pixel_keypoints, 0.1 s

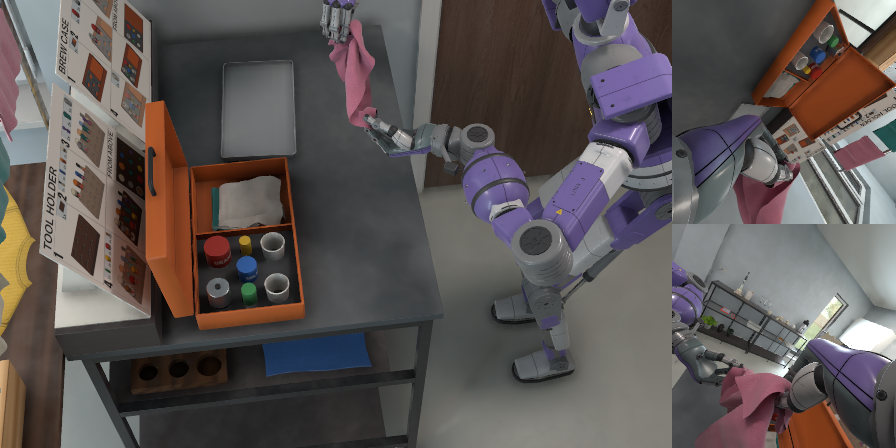R 14 -373 1866, -8 82 57, -26 53 -80, 0, tips 13 37 126, 17 49 125, 4 49 127, -13 47 122. L 64 -203 1871, -82 -50 -27, 47 -34 -81, 0, tips 13 -41 125, 18 -51 126, 4 -50 125, -12 -47 121. Base. Camera 2507, -2 -58 -81

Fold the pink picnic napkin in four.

R514142506509221506506226506t505527490i502485494m501491495r500500500 L588383488536342493533350494t505477490i501514494m501506497r500500500
